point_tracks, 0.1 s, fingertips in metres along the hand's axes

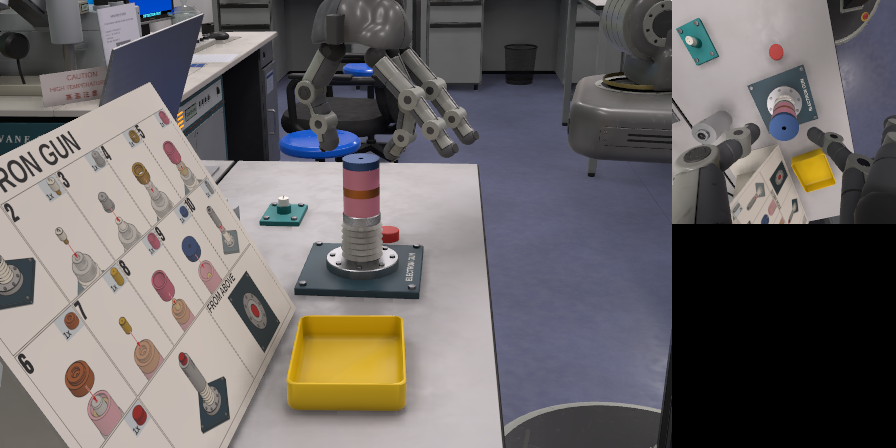R 30 -103 1008, 2 94 35, 86 16 -48, 64, tips 0 -45 176, 30 125 157, 0 42 178, -30 124 157. Camera 427, -2 -94 -34
0: (359.1, 36.1, 0.966)
1: (329.8, 133.3, 1.028)
2: (391.0, 141.2, 0.988)
3 thumb: (0.000, -0.045, 0.176)
4 index: (0.030, 0.125, 0.157)
5 middle: (0.000, 0.042, 0.178)
6 ring: (-0.030, 0.124, 0.157)

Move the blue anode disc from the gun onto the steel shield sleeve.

0: (358.9, 50.7, 0.972)
1: (330.5, 146.8, 1.034)
2: (391.4, 154.7, 0.993)
4 index: (0.030, 0.124, 0.157)
5 middle: (0.000, 0.043, 0.178)
